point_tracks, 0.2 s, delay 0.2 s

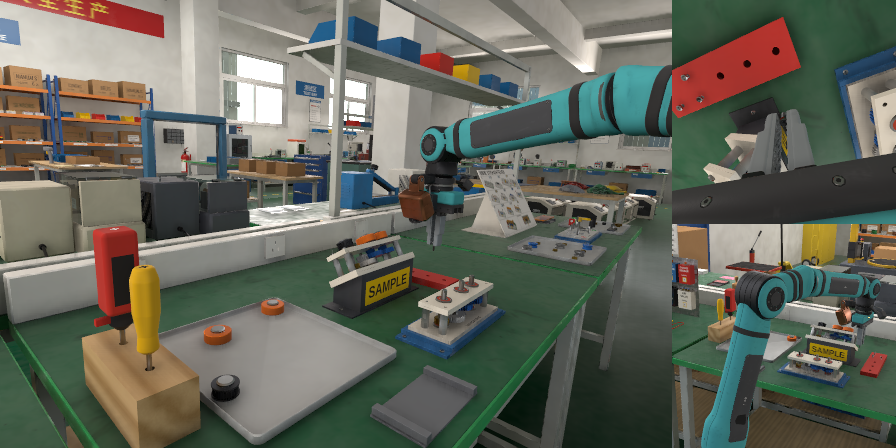R 236 39 963, -4 98 19, 64 17 -75, 8. Camera 340, 4 -98 -19
0: (438.0, 189.3, 0.939)
1: (428.7, 237.9, 0.973)
2: (438.3, 240.3, 0.952)

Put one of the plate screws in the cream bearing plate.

0: (470.3, 198.0, 0.847)
1: (460.1, 251.9, 0.877)
2: (468.8, 253.8, 0.864)
